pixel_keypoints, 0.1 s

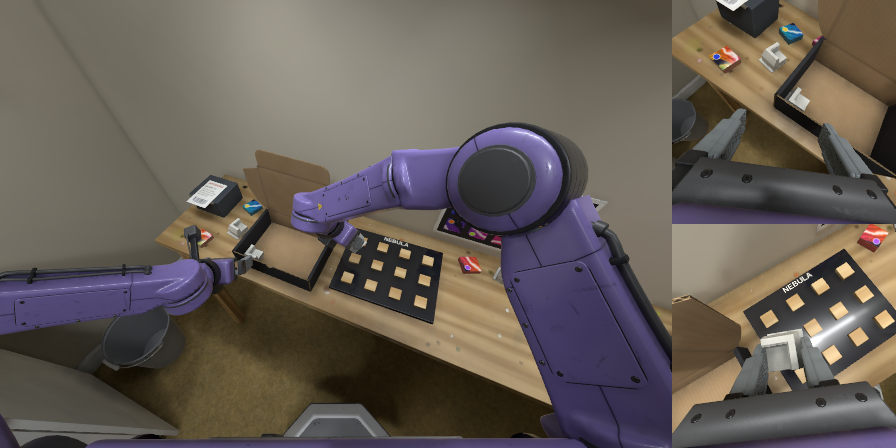R 41 38 683, 41 29 86, 71 49 -51, 43. L -271 97 654, -4 -5 100, 100 -5 4, 94. Base. Head 0 50. Camera 680, 0 -64 -77

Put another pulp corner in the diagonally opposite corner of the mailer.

R473500545482506540498517560 L370573500 B500500500
